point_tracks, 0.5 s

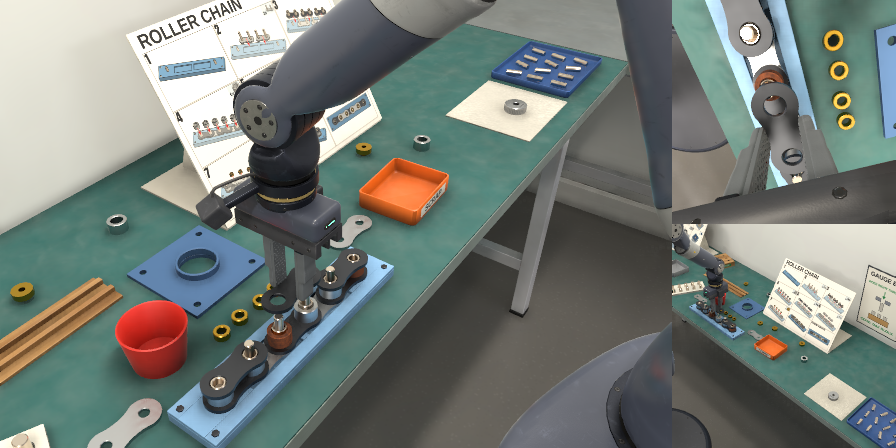R -51 66 747, 0 80 60, -82 -34 47, 28. Base. Camera 593, 0 -80 -61
0: (285.0, 193.7, 0.675)
1: (306.9, 288.5, 0.736)
2: (274.0, 272.4, 0.759)
base: (0.000, 0.000, 0.000)

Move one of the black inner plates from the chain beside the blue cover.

0: (291.2, 161.8, 0.774)
1: (307.6, 246.5, 0.837)
2: (284.0, 235.6, 0.855)
